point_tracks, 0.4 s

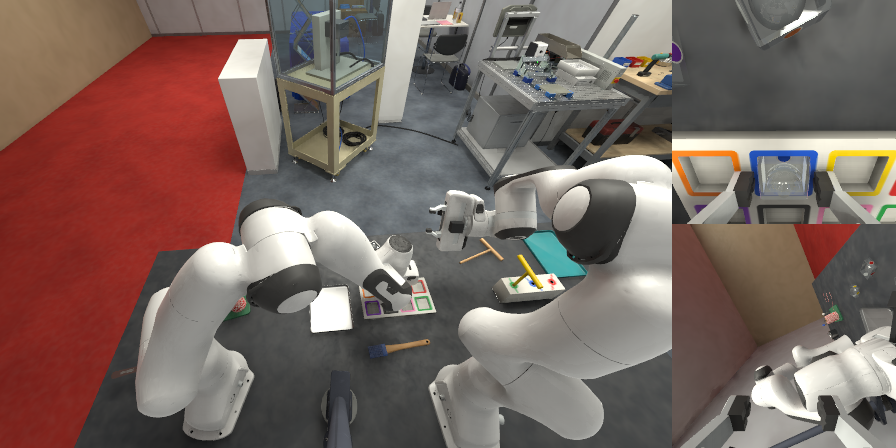R 308 -9 826, -100 -4 3, -3 92 40, 56. L 189 239 961, 0 65 76, 100 -7 6, 49. Camera 1730, 0 -65 -76
0: (468.5, 221.7, 0.822)
1: (432.7, 208.9, 0.811)
2: (428.6, 230.8, 0.841)
10: (390.6, 270.5, 0.870)
11: (394.4, 286.0, 0.963)
12: (376.3, 287.6, 0.959)

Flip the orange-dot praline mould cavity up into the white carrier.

0: (468.5, 221.6, 0.822)
1: (432.7, 208.9, 0.811)
2: (428.7, 230.8, 0.841)
10: (390.9, 267.0, 0.861)
11: (395.3, 282.7, 0.955)
12: (375.8, 285.0, 0.949)
